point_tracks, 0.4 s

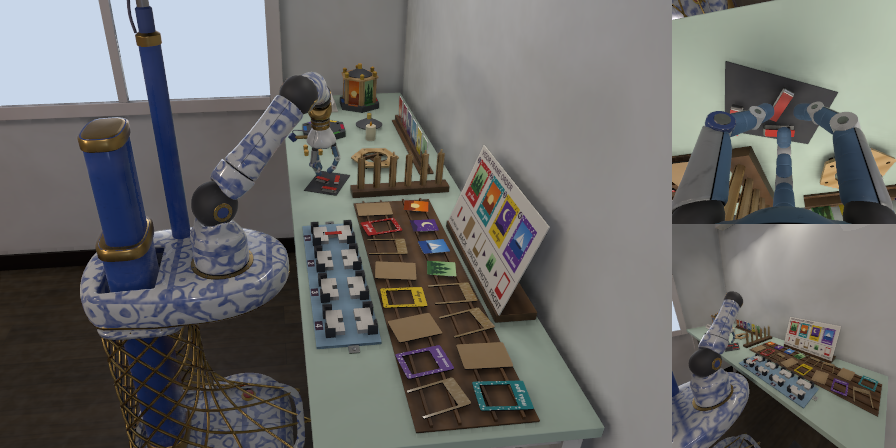R -43 -178 1924, 3 83 56, 53 -49 69, 26, tips 0 -21 147, 18 11 146, -18 11 147. Base. Camera 895, 0 -85 -52
0: (320.0, 134.3, 1.857)
1: (317.7, 171.1, 1.907)
2: (325.6, 165.1, 1.940)
3: (0.000, -0.021, 0.147)
4: (0.018, 0.011, 0.146)
5: (-0.018, 0.011, 0.147)
base: (0.000, 0.000, 0.000)

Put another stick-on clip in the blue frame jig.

0: (320.5, 139.2, 1.867)
1: (318.2, 175.7, 1.918)
2: (326.0, 169.6, 1.950)
4: (0.018, 0.010, 0.147)
5: (-0.018, 0.010, 0.147)
